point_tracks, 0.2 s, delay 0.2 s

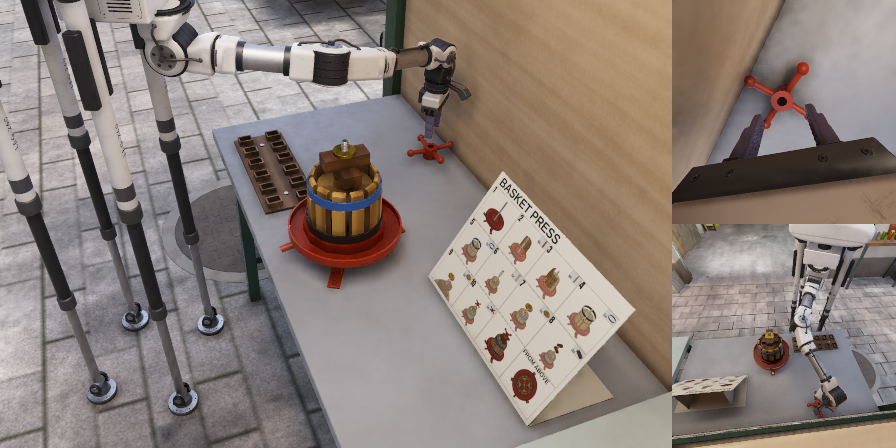R 271 -270 1816, 0 77 64, -41 58 -71, 58. Base. Camera 1798, -1 -77 -64
0: (435.8, 88.5, 1.740)
1: (435.5, 120.6, 1.843)
2: (427.1, 133.7, 1.789)
base: (0.000, 0.000, 0.000)

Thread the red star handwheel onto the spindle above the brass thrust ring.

0: (435.2, 98.3, 1.760)
1: (435.3, 129.4, 1.864)
2: (427.0, 142.7, 1.809)
